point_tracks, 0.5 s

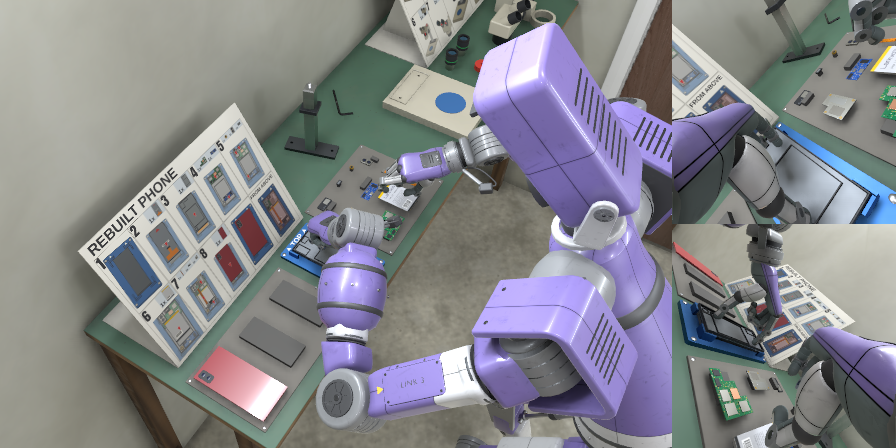R 122 -65 1435, -50 45 74, -85 -8 -52, 25, tips 16 19 107, 16 75 107, 6 43 74, -10 40 66. L -8 54 1386, -1 61 79, 56 66 -50, 56, tips 15 2 124, 15 -94 125, 6 -44 74, -10 -40 66. Base. Camera 1159, 0 -61 -79
0: (426.2, 163.2, 1.346)
1: (401.0, 193.7, 1.447)
2: (383.9, 191.4, 1.424)
3: (0.016, 0.019, 0.107)
4: (0.016, 0.075, 0.107)
5: (0.006, 0.043, 0.074)
6: (-0.010, 0.040, 0.066)
10: (331.8, 212.9, 1.291)
11: (341.7, 262.0, 1.367)
12: (321.1, 236.8, 1.405)
13: (0.015, 0.002, 0.124)
14: (0.015, -0.094, 0.125)
15: (0.006, -0.044, 0.074)
16: (-0.010, -0.040, 0.066)
base: (0.000, 0.000, 0.000)

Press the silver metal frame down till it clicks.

0: (426.0, 163.2, 1.347)
1: (400.9, 193.7, 1.447)
2: (383.8, 191.4, 1.424)
10: (332.2, 217.8, 1.303)
11: (341.9, 266.2, 1.379)
12: (321.8, 241.4, 1.416)
13: (0.015, 0.001, 0.124)
14: (0.015, -0.095, 0.125)
